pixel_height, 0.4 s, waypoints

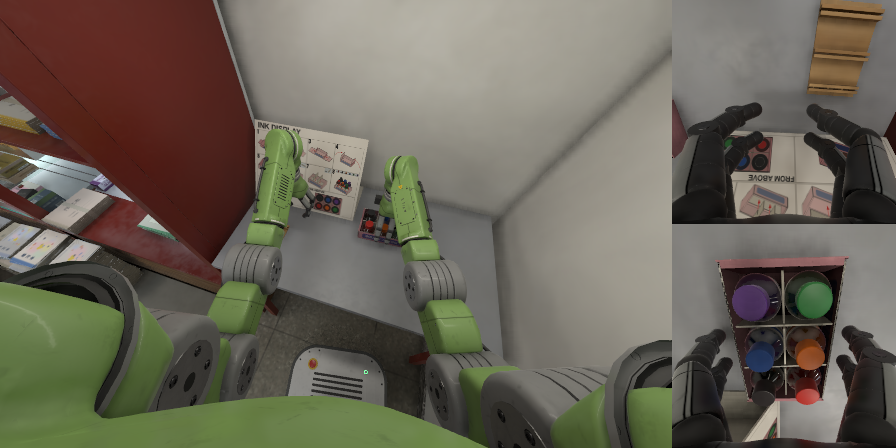R 176 669 461, 0 100 1, -26 1 -97, 126, tips 18 -71 147, 18 71 147, -18 71 147, -18 -71 146. L -133 607 480, 0 100 0, -97 0 26, 47, tips 19 32 147, 18 -32 147, -18 -32 147, -18 32 147. Base. Camera 719, 0 83 56, 100 0 0

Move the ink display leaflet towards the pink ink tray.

R385217086500500500500t500500500i500499500m500499500r500500500 L296208112500500500500t500500500i500500500m500500500r500500500 B500500500
